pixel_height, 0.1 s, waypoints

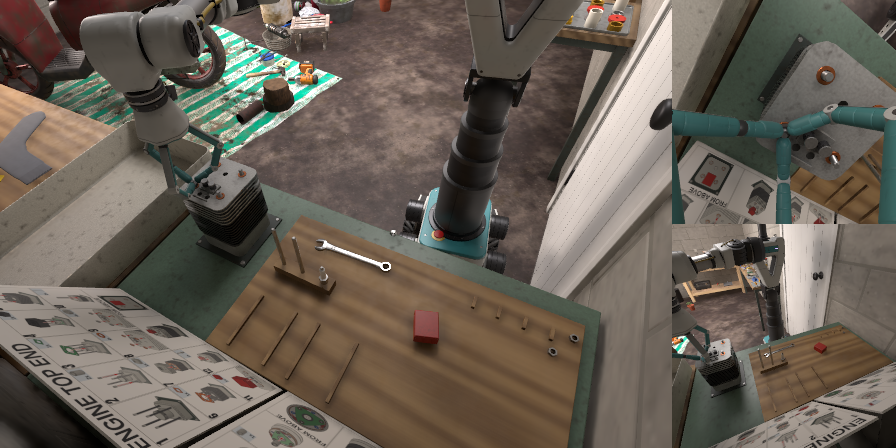R -313 513 510, 0 100 0, 91 0 -42, 7, tips 0 -8 165, 9 5 167, -10 6 167. Base. Camera 662, -6 78 62, 100 7 0

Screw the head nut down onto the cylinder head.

R197190149500533500493t500501500i497498498m504499498 B500500500
